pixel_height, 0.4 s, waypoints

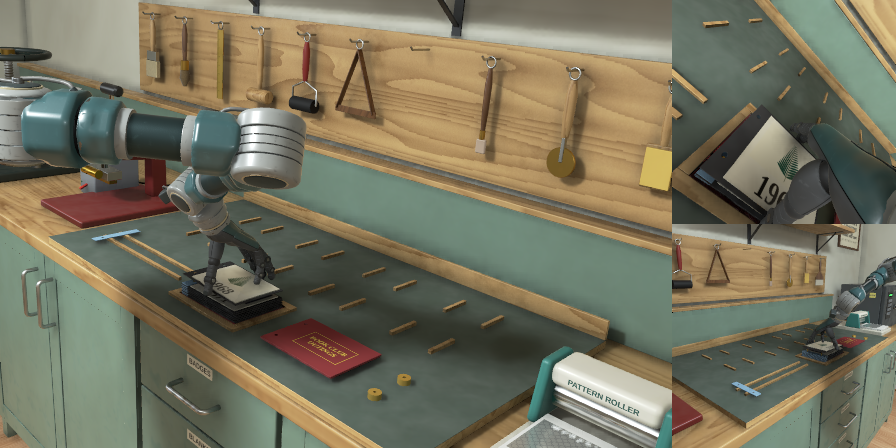R -168 553 1287, 1 99 -11, 66 8 75, 96, tips 12 -11 123, 24 127 113, 3 113 126, -15 127 112, -27 75 110. Base. Camera 612, 2 31 95, 100 -6 0

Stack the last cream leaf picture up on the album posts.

R229289047t500506502i500500500m500495501r500500500 B500500500
